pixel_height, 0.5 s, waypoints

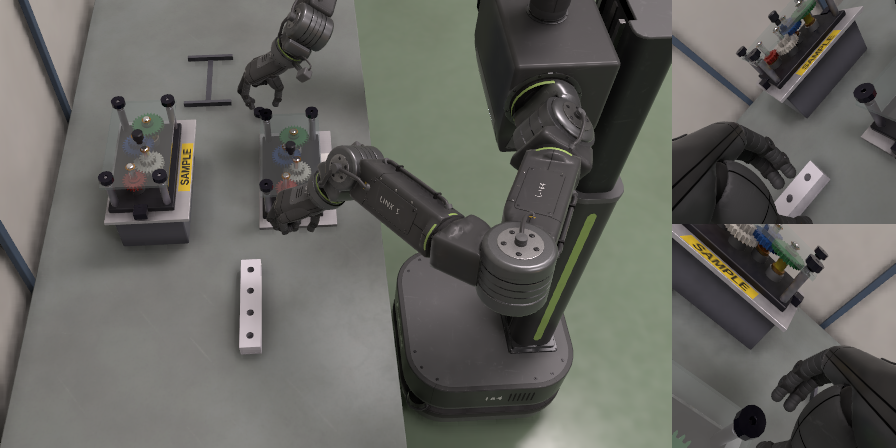R -143 1056 1093, 0 100 0, -100 0 2, 34, tips 12 16 104, 20 62 106, 5 63 105, -8 35 48, -18 34 45. L -63 1020 760, 0 100 0, 99 0 -12, 32, tips 13 -17 105, 20 -61 105, 5 -61 105, -9 -34 55, -18 -33 50. Base. Camera 1173, 0 80 60, 100 0 0

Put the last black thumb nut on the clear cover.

R257088083500478500503t500499500i499502500m500501500r500500506l501498505 L296224153500500500500t500500500i500500500m500500500l500500500 B500500500
